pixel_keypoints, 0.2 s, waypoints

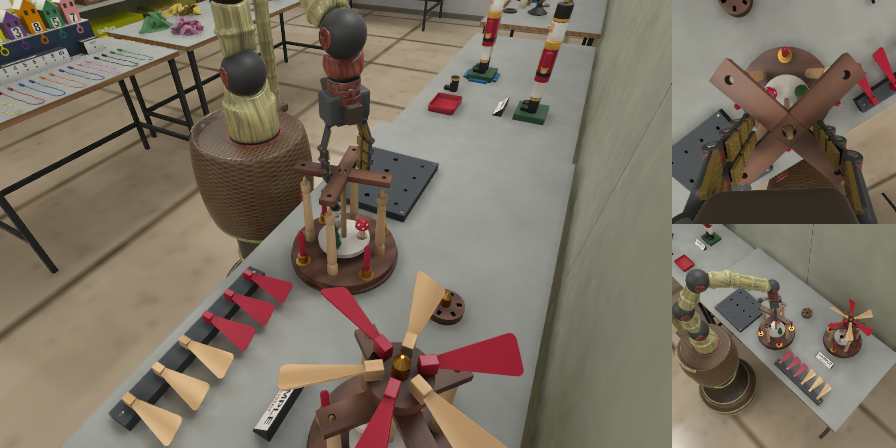R 20 -122 863, 3 75 66, -89 32 -33, 77. Base. Camera 726, -3 -75 -66

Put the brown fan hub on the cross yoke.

R507356517525421514491437518 B500500500
